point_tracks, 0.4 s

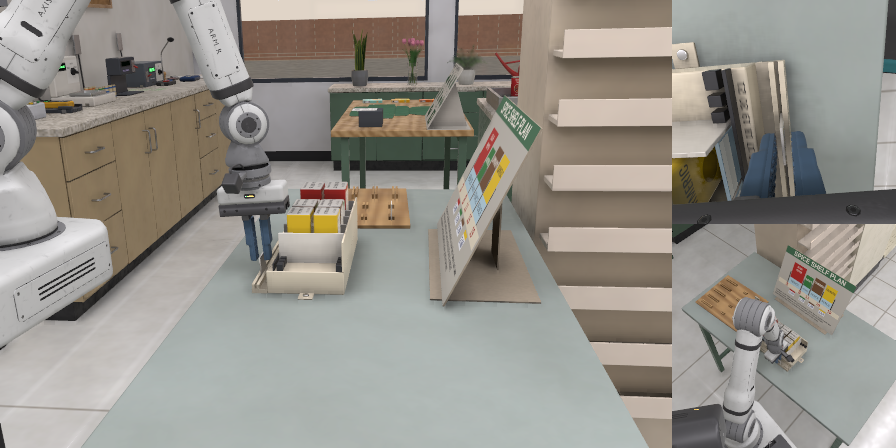R -129 49 1095, 9 95 29, -99 5 13, 12. Base. Camera 418, -2 -95 -30
0: (251.0, 183.6, 1.061)
1: (269.1, 250.9, 1.093)
2: (250.8, 251.8, 1.098)
base: (0.000, 0.000, 0.000)

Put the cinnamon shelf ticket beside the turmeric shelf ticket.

0: (250.6, 157.9, 1.053)
1: (268.8, 226.4, 1.086)
2: (250.4, 227.4, 1.090)
